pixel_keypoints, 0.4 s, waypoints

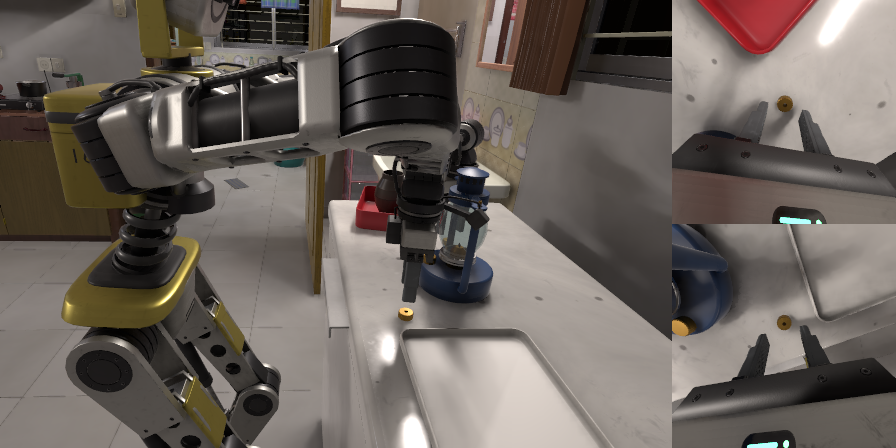R 117 99 671, -5 92 40, -13 39 -91, 44. L 259 7 946, -5 92 40, 92 -11 38, 44. Base. Camera 412, 5 -92 -40

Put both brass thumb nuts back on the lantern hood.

R579504511570589510571621511 L621428500 B500500500
